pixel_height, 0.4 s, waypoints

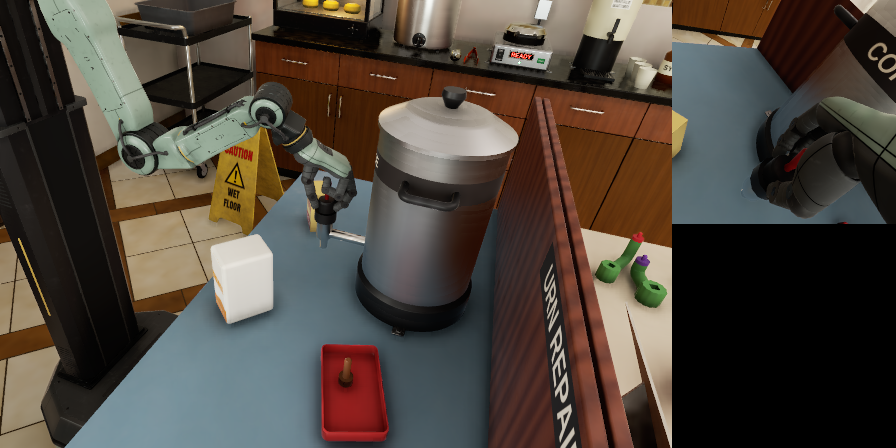R 17 535 874, 0 100 0, 99 0 13, 28, tips 18 32 148, 31 79 150, 8 80 150, -13 50 68. Camera 726, 4 56 83, 100 -7 0

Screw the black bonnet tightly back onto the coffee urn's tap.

R326201190500549500485t506536487i497484495m500481492r500502498
